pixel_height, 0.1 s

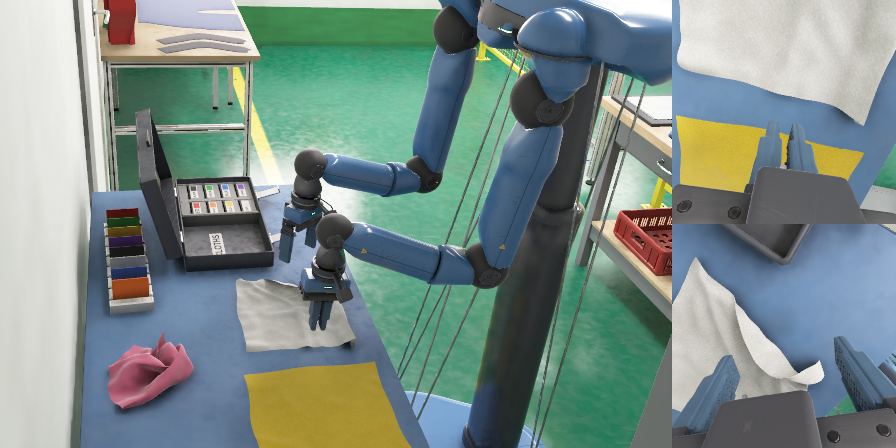R -11 1010 1620, -7 100 -3, 56 7 83, 94. L 42 1018 1348, -8 100 -1, 97 8 23, 10. Base. Camera 1102, 4 50 87, 100 -8 0

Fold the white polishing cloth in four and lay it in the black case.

R297249092502482500501 L316321082501500500500
